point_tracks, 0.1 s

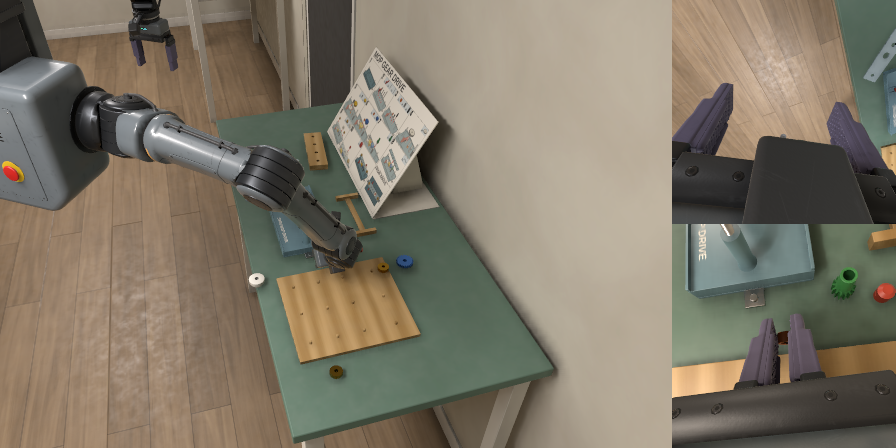R -25 87 1481, -21 13 97, 95 -19 23, 15. L -506 -456 1599, 0 76 65, 95 20 -23, 94. Base. Camera 1067, 0 -76 -65
0: (334.8, 252.7, 1.365)
1: (319.0, 257.7, 1.477)
2: (331.6, 255.0, 1.485)
10: (147.1, 19.8, 1.521)
11: (174.1, 64.6, 1.585)
12: (138.8, 59.2, 1.612)
base: (0.000, 0.000, 0.000)

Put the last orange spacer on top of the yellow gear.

0: (332.2, 239.0, 1.365)
1: (322.0, 256.9, 1.471)
2: (329.5, 255.3, 1.476)
10: (147.2, 19.9, 1.521)
11: (174.2, 64.7, 1.586)
12: (138.9, 59.3, 1.612)
